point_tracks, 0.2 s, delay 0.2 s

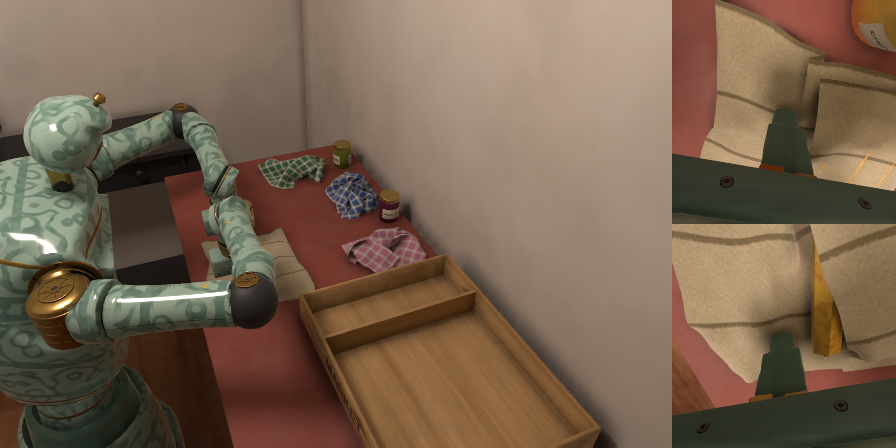R -218 153 1279, 2 80 60, 93 -23 28, 0. L -262 65 1393, 1 80 60, 94 -22 27, 0. Base. Camera 906, -1 -80 -60
0: (234.4, 248.8, 1.208)
1: (236.6, 290.0, 1.277)
2: (245.1, 287.8, 1.282)
10: (224.7, 209.8, 1.322)
11: (235.0, 247.8, 1.396)
12: (227.1, 249.6, 1.390)
base: (0.000, 0.000, 0.000)

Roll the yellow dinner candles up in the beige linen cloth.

0: (242.4, 246.7, 1.213)
1: (243.6, 288.1, 1.281)
2: (253.3, 285.5, 1.288)
10: (229.4, 208.9, 1.324)
11: (239.9, 246.7, 1.399)
12: (230.9, 248.8, 1.393)
